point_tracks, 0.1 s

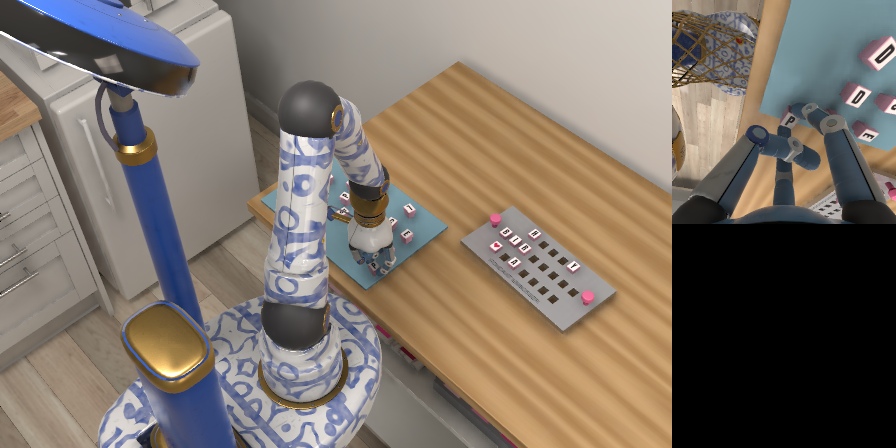R 70 83 1855, 4 65 76, 85 -43 32, 29, tips 0 29 102, 17 9 151, -17 10 151. Base. Camera 1513, -5 -64 -76
0: (369.0, 225.8, 1.764)
1: (359.5, 269.7, 1.847)
2: (379.8, 258.9, 1.863)
3: (0.000, 0.029, 0.102)
4: (0.017, 0.009, 0.151)
5: (-0.017, 0.010, 0.151)
base: (0.000, 0.000, 0.000)

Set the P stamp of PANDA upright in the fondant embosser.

0: (369.0, 223.7, 1.759)
1: (362.6, 266.2, 1.845)
2: (376.7, 258.7, 1.856)
3: (0.000, 0.028, 0.102)
4: (0.008, 0.009, 0.149)
5: (-0.008, 0.010, 0.149)
